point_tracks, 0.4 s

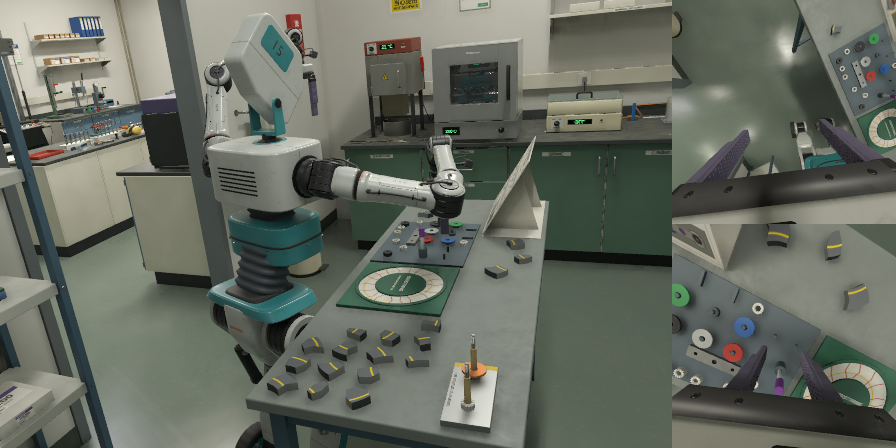R 338 8 1702, 10 94 32, -6 32 -94, 62. L -127 -409 1975, 10 94 33, 73 15 -66, 128. Base. Camera 1519, -10 -94 -32
0: (440.9, 188.7, 1.664)
1: (440.5, 221.2, 1.741)
2: (443.9, 229.8, 1.663)
10: (296.3, 77.3, 1.936)
11: (314.7, 111.3, 1.926)
12: (286.6, 110.8, 2.024)
base: (0.000, 0.000, 0.000)

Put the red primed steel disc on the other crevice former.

0: (427.1, 190.3, 1.769)
1: (427.5, 220.6, 1.847)
2: (429.8, 229.0, 1.769)
10: (296.3, 77.4, 1.936)
11: (314.7, 111.4, 1.926)
12: (286.6, 110.9, 2.024)
